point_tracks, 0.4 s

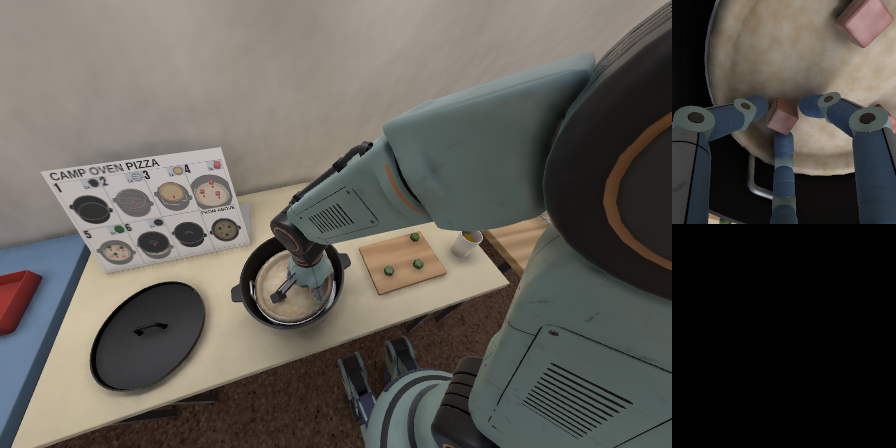R -56 151 559, -1 60 80, -39 -74 55, 31, tips 0 -24 147, 20 12 147, -20 12 147. Base. Camera 620, 0 -61 -79
0: (308.1, 260.9, 0.463)
1: (315.8, 292.6, 0.545)
2: (309.1, 274.6, 0.573)
3: (0.000, -0.024, 0.147)
4: (0.020, 0.012, 0.147)
5: (-0.020, 0.012, 0.147)
base: (0.000, 0.000, 0.000)

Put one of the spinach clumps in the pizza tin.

0: (309.9, 248.5, 0.434)
1: (318.3, 285.4, 0.513)
2: (310.1, 264.1, 0.546)
3: (0.000, -0.027, 0.147)
4: (0.024, 0.014, 0.147)
5: (-0.023, 0.014, 0.147)
